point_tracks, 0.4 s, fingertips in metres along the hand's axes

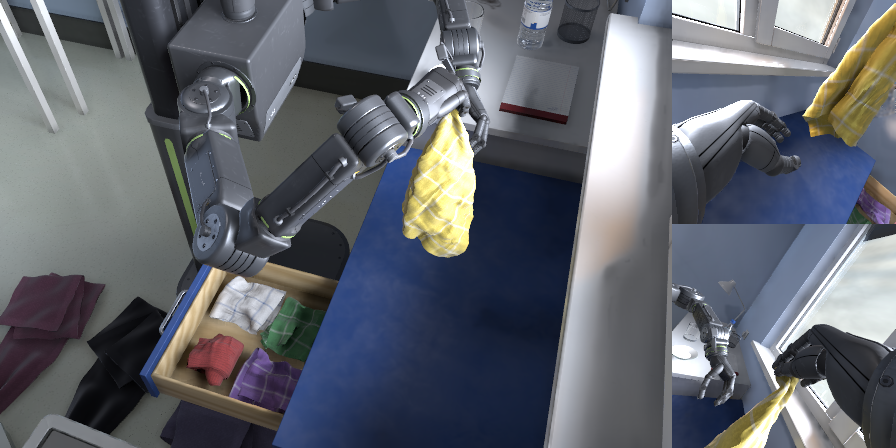R 160 -181 980, 38 11 92, 59 -79 -15, 0, tips 12 39 105, 18 43 106, 4 42 107, -10 39 102, -23 40 92. L 220 -147 1229, -50 86 2, -78 -47 42, 29, tips 13 -18 105, 18 -60 105, 3 -60 105, -11 -60 102, -23 -62 92. Base. Camera 1217, -3 -64 -77
0: (422.2, 75.5, 0.870)
1: (438.8, 106.8, 0.982)
2: (447.1, 95.8, 0.979)
3 thumb: (0.012, 0.039, 0.105)
4 index: (0.018, 0.043, 0.106)
5 middle: (0.004, 0.042, 0.107)
6 ring: (-0.010, 0.039, 0.102)
7 little: (-0.023, 0.040, 0.092)
10: (486.4, 87.9, 1.226)
11: (442.2, 138.3, 1.239)
12: (464.9, 149.4, 1.218)
13 thumb: (0.013, -0.018, 0.105)
14 index: (0.018, -0.060, 0.105)
15 middle: (0.003, -0.060, 0.105)
16 ring: (-0.011, -0.060, 0.102)
17 little: (-0.023, -0.062, 0.092)
base: (0.000, 0.000, 0.000)

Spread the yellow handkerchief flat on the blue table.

0: (425.6, 60.1, 0.866)
1: (437.3, 88.1, 0.981)
2: (442.7, 75.4, 0.979)
3 thumb: (0.015, 0.062, 0.095)
4 index: (0.016, 0.028, 0.099)
5 middle: (0.004, 0.033, 0.102)
7 little: (-0.023, 0.041, 0.092)
10: (486.4, 87.8, 1.226)
11: (442.2, 138.2, 1.239)
12: (465.0, 149.4, 1.218)
13 thumb: (0.012, -0.019, 0.105)
15 middle: (0.003, -0.061, 0.105)
16 ring: (-0.010, -0.060, 0.102)
17 little: (-0.023, -0.062, 0.091)
